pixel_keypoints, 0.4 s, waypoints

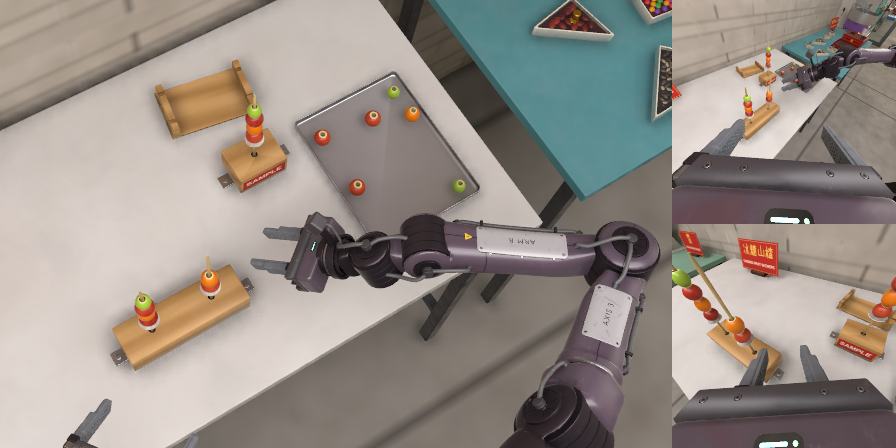R -112 39 1529, -83 -7 55, 33 -86 39, 45. L -238 257 1207, 30 -49 82, 93 34 -13, 110. Base. Camera 2405, 9 -37 -92

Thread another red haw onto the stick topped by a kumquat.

R524485544463467553490430549 L264884500358831500265774500 B500500500
